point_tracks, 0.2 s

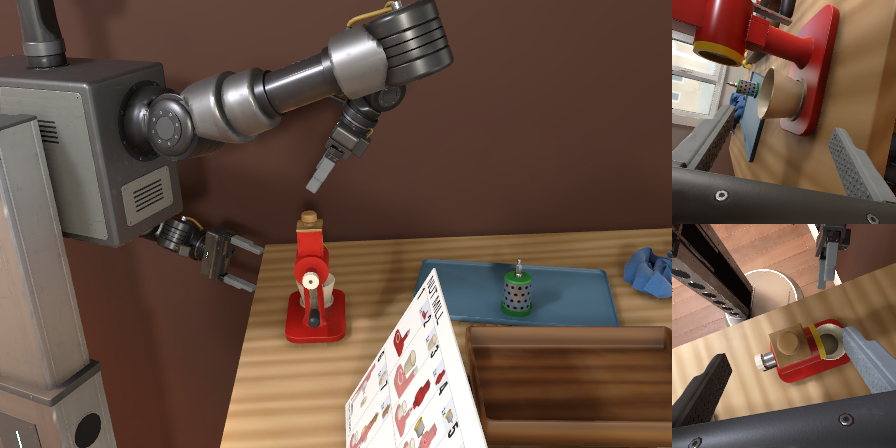R -32 -93 1315, -53 74 42, 15 -40 90, 99. L -183 99 1536, 88 35 -31, -22 90 39, 84. Base. Camera 769, -4 -92 -40
0: (352.1, 123.6, 1.265)
1: (312.2, 185.1, 1.261)
2: (323.1, 163.9, 1.368)
10: (207.5, 248.2, 1.573)
11: (248.4, 287.9, 1.556)
12: (256.4, 246.9, 1.516)
base: (0.000, 0.000, 0.000)

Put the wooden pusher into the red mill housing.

0: (350.8, 98.7, 1.247)
1: (309.6, 161.9, 1.238)
2: (321.8, 140.8, 1.356)
10: (207.4, 248.2, 1.573)
11: (248.3, 287.9, 1.556)
12: (256.2, 246.9, 1.516)
